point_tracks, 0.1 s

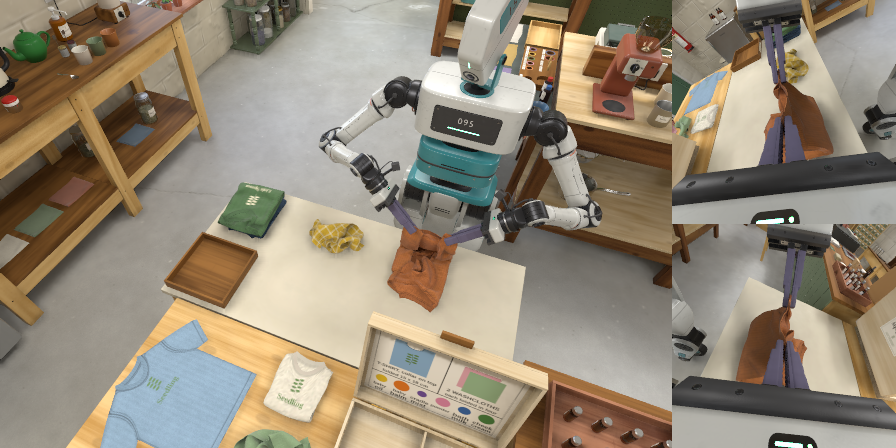R 243 15 1352, 63 76 16, -36 46 -81, 5. L 355 51 1322, -79 31 53, 35 -47 81, 5. Base. Camera 2018, 0 -64 -76
0: (388.0, 198.8, 1.333)
1: (411.7, 225.8, 1.362)
2: (410.1, 229.5, 1.342)
10: (485.9, 227.4, 1.259)
11: (448.9, 237.2, 1.333)
12: (447.8, 241.2, 1.312)
base: (0.000, 0.000, 0.000)

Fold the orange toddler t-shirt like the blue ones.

0: (385.5, 202.1, 1.324)
1: (410.2, 227.6, 1.358)
2: (408.4, 231.9, 1.339)
10: (484.3, 231.4, 1.248)
11: (447.8, 239.4, 1.327)
12: (446.4, 244.1, 1.309)
